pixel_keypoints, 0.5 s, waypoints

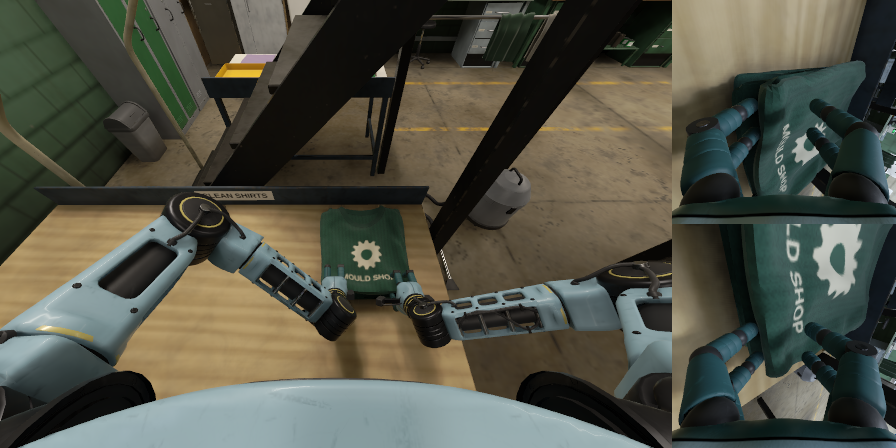R 190 185 675, -1 -8 100, -1 -100 -8, 47, tips 19 -34 131, 19 29 131, -19 29 131, -19 -32 131. L -5 170 672, -1 -8 100, -1 -100 -8, 53, tips 18 34 131, 19 -35 131, -19 -35 131, -19 35 131. Base. Head 0 54. Camera 749, 0 -58 -81

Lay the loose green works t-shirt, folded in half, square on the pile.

R575616496561609497562571496t500501500i500505500m500506500r500497500 L498607497497567498498598497t500500500i500500500m500500500r500500500 B500500500 E499500
